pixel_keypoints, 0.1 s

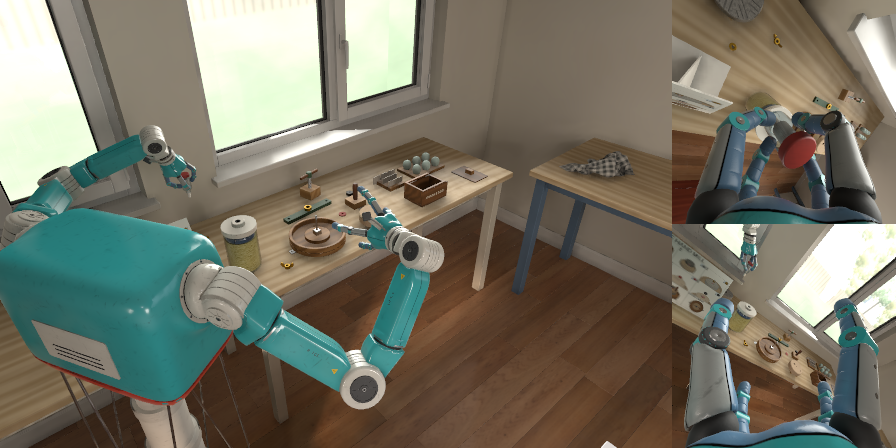R 62 -14 1110, -52 -35 78, 85 -25 46, 126, tips 0 -73 123, 72 0 123, 0 72 123, -72 0 123. L -506 -141 1562, 18 51 84, -47 -71 53, 29, tips 0 21 122, 21 0 122, 0 -21 122, -21 0 122. Base. Camera 1103, -4 -83 -55

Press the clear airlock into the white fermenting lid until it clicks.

R556518500499502500549479500t500500500 L351401506367428503369438508t500489495i482500491m500517492r516500493 B500500500
